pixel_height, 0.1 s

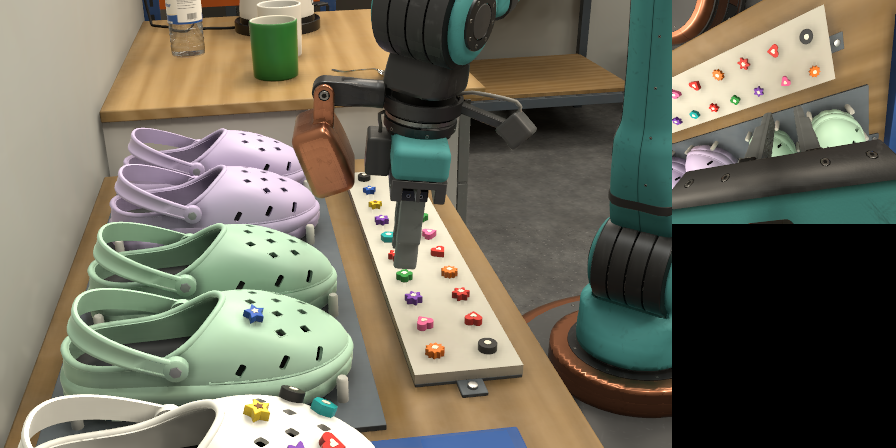R 54 351 716, -10 99 7, -2 6 -100, 27. Camera 446, -1 41 91, 100 3 0

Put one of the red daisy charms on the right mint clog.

R450252065495490491500
